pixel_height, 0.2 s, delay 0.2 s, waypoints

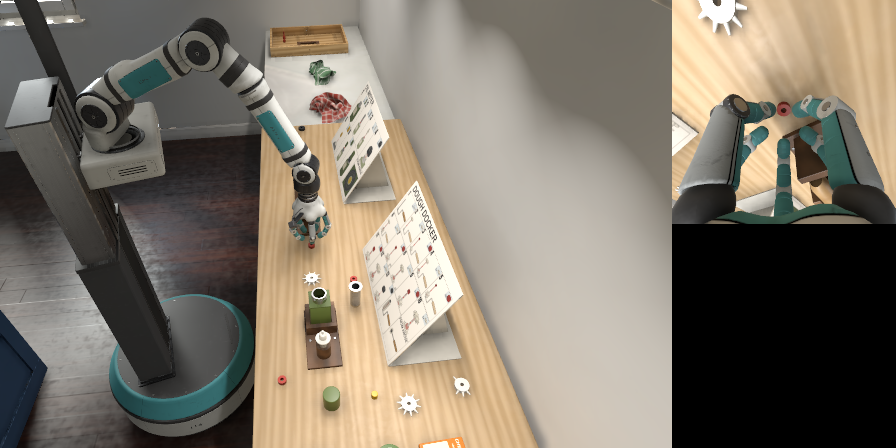R -96 1001 1065, 0 100 0, -18 0 98, 42, tips 0 -29 147, 28 -9 146, 17 24 147, -17 23 146, -27 -9 146. Base. Camera 1059, -1 67 74, 100 2 0

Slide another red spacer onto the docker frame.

R310240024500500500492t500505499i496501499m498497499r503497499l504501499
